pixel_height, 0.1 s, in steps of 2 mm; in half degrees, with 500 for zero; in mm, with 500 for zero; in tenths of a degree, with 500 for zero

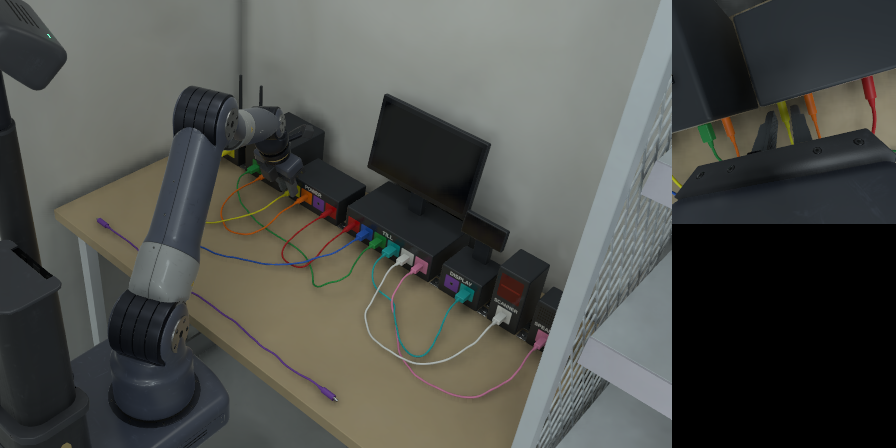R -25 1119 1562, 24 93 27, 74 0 -67, 21. Base. Camera 1969, 5 61 79, 100 -8 0

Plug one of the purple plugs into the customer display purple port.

R283181439500501500500 B500500500
